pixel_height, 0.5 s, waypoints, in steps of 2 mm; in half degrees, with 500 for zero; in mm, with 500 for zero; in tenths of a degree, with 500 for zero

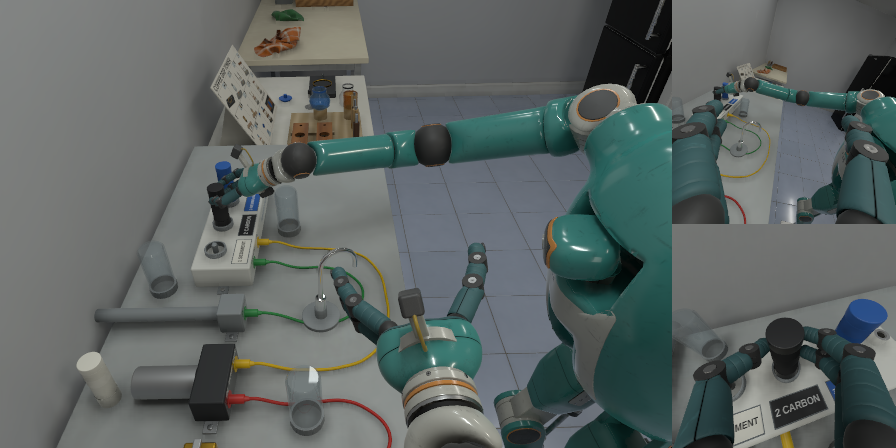R -278 603 865, -83 51 23, 26 -2 97, 30, tips 0 -22 144, 12 25 146, -12 24 146. L 72 350 356, -3 7 100, 97 -25 5, 126, tips 0 75 145, 12 -74 147, -12 -74 147. Base. Camera 1554, -1 63 78, 100 2 0

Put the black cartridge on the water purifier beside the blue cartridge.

R219193476500500498516t500489500i500510500m500510500 L406268602500500500500 B500500500
